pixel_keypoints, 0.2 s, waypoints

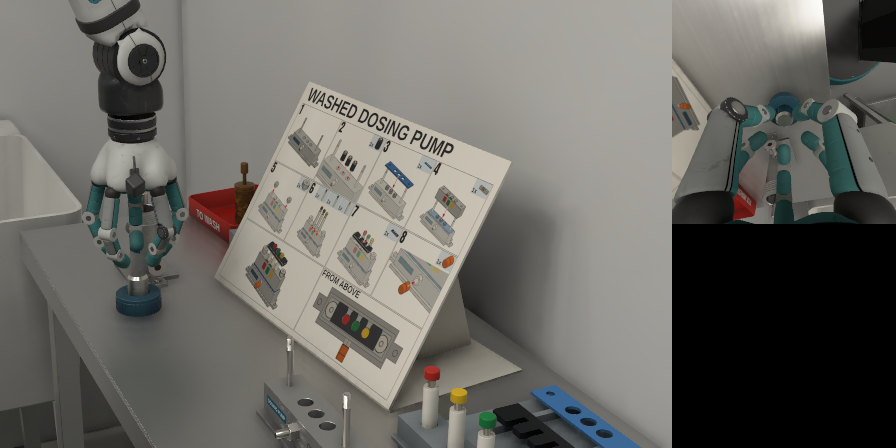R -255 32 1435, -2 94 35, -73 -25 64, 46, tips 0 -31 146, 29 -10 146, 18 25 147, -18 25 147, -30 -9 147. Camera 621, 2 -94 -35

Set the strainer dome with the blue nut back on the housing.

R298411502316553504288535501t500503500i497501500m498496500r502496500l505501500
